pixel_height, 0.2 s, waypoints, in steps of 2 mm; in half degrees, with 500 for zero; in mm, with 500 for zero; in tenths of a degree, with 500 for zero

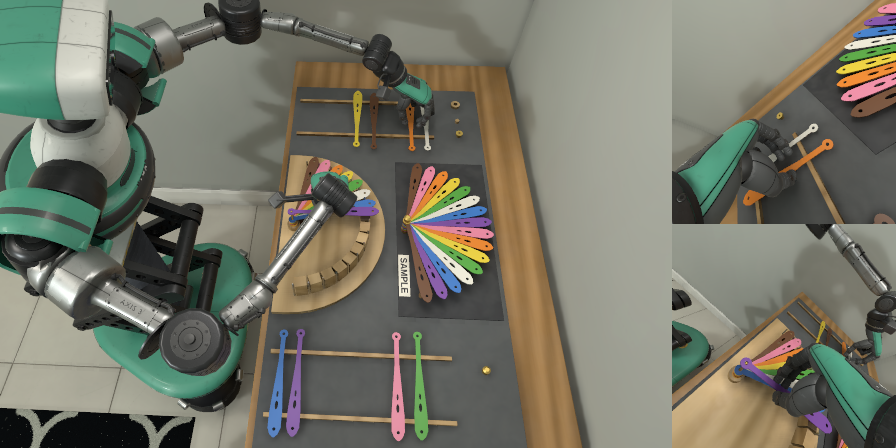R -36 884 585, -2 100 -1, -10 0 99, 7, tips 15 33 125, 24 55 125, 7 55 126, -10 41 61, -22 40 55. L 193 920 881, 0 100 0, -100 0 8, 20, tips 15 -29 125, 23 -64 126, 6 -64 126, -10 -40 66, -21 -39 59. Base. Camera 1768, -1 85 53, 100 1 0

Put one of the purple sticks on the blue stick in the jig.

R321209439500500500493t500508497i499497499m499495498r500500500l500500500 L412120424t500500500i500500500m500501500l500500500 B500500500
